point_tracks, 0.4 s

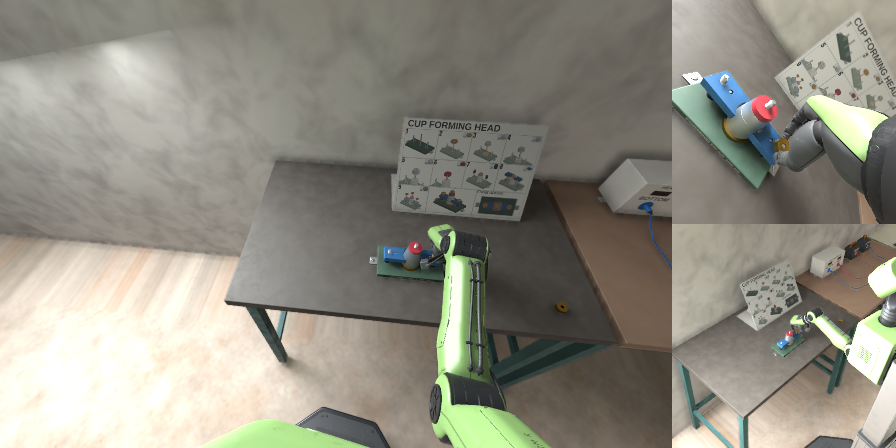R 282 85 805, 23 58 78, -10 -78 61, 10, tips 15 30 124, 15 67 125, 6 44 64, -10 41 57. Base. Camera 752, 0 -62 -78
0: (438.7, 229.1, 0.711)
1: (438.3, 258.1, 0.796)
2: (434.9, 249.0, 0.814)
3: (0.015, 0.030, 0.124)
4: (0.015, 0.067, 0.125)
5: (0.006, 0.044, 0.064)
6: (-0.010, 0.041, 0.057)
base: (0.000, 0.000, 0.000)

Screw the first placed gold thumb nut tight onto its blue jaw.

0: (444.9, 226.8, 0.713)
1: (437.3, 256.4, 0.799)
2: (436.3, 250.4, 0.812)
3: (0.020, 0.071, 0.103)
4: (0.023, 0.027, 0.103)
5: (0.006, 0.045, 0.063)
6: (-0.010, 0.042, 0.056)
